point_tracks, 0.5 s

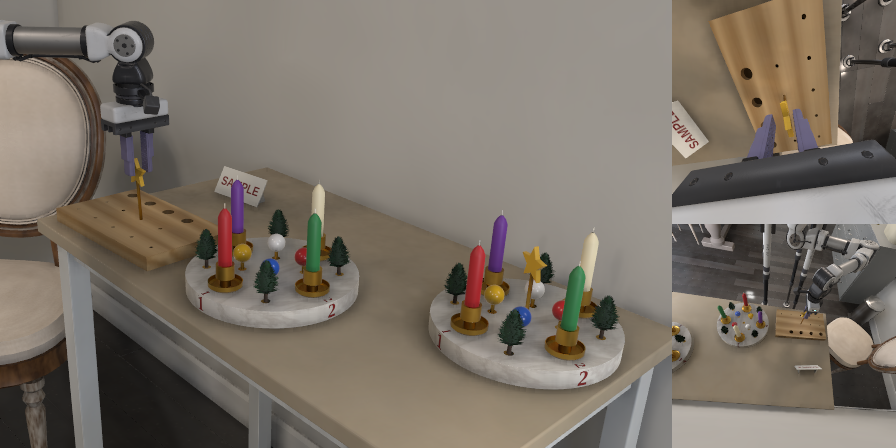R -359 -104 1425, -4 93 37, -69 25 -68, 26. Base. Camera 575, 5 -93 -37
0: (133.5, 100.7, 1.380)
1: (148.2, 163.3, 1.441)
2: (126.4, 168.3, 1.410)
base: (0.000, 0.000, 0.000)

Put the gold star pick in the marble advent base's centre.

0: (133.8, 107.6, 1.385)
1: (142.4, 171.1, 1.437)
2: (133.0, 173.4, 1.423)
